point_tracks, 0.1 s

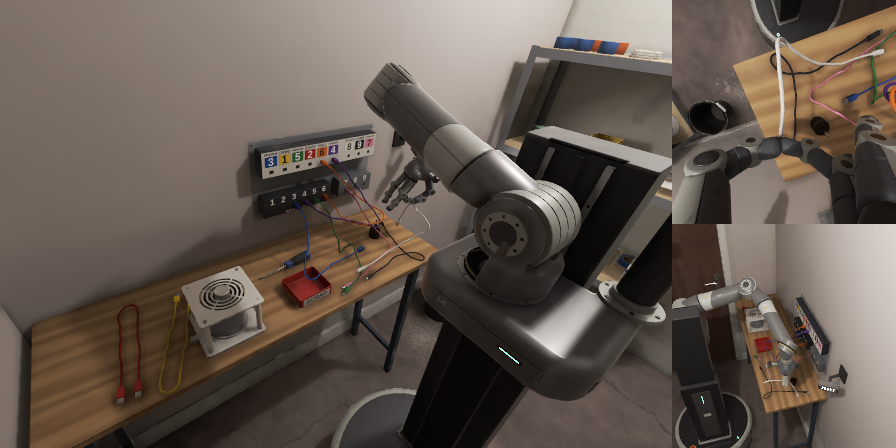R 283 -81 1196, -13 84 52, -96 3 -29, 0, tips 0 -14 158, 30 103 173, 0 4 162, -30 95 176. Base. Camera 1562, 7 -83 -55
0: (419.9, 171.4, 1.133)
1: (413.6, 201.2, 1.199)
2: (408.8, 201.3, 1.193)
3: (0.000, -0.014, 0.158)
4: (0.030, 0.103, 0.173)
5: (0.000, 0.004, 0.162)
6: (-0.030, 0.095, 0.176)
base: (0.000, 0.000, 0.000)

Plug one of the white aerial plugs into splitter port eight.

0: (418.1, 175.4, 1.150)
1: (411.5, 204.6, 1.216)
2: (406.9, 204.7, 1.210)
3: (0.000, 0.005, 0.144)
4: (0.030, 0.108, 0.170)
5: (0.000, -0.028, 0.133)
6: (-0.030, 0.094, 0.176)
